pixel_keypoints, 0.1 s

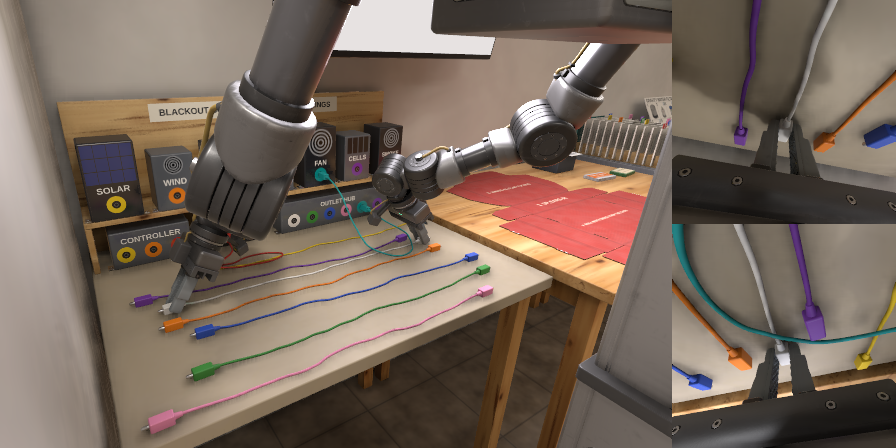R 216 34 1043, 44 69 57, -52 -33 79, 14. L -292 144 751, -44 90 4, 56 31 -76, 14. Base. Camera 437, 2 -93 -38

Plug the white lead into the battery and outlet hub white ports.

R568468500587520506581516495 L368528500341619507338613493
